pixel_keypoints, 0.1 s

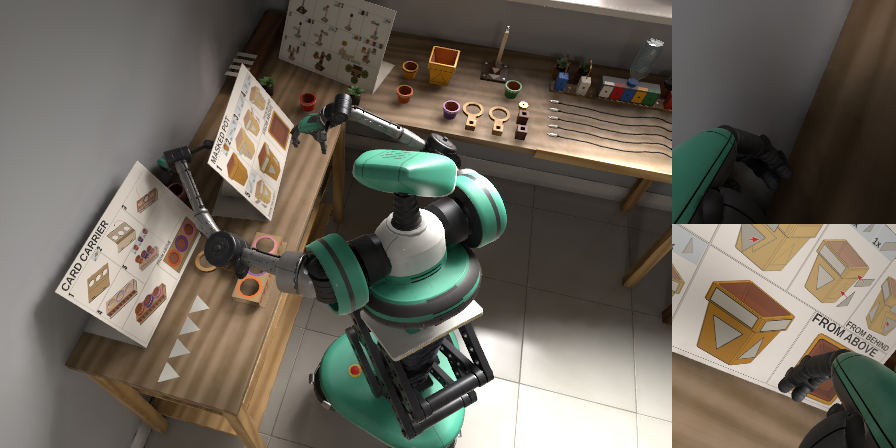R -82 -248 1703, 2 54 84, -92 -31 22, 79, tips 15 0 125, 24 94 125, 7 94 125, -10 40 66, -21 40 59. L -496 -159 1722, -1 56 83, 56 68 -46, 53, tips 15 -13 124, 24 -81 125, 6 -81 125, -10 -40 66, -21 -39 60. Base. Camera 2153, 0 -56 -83

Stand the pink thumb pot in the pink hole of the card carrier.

R471344500t500500499i500500500m500500500l500500500 L336385488351438485338411491t500510500i500490500m500490500r500500500l500500500 B500500500
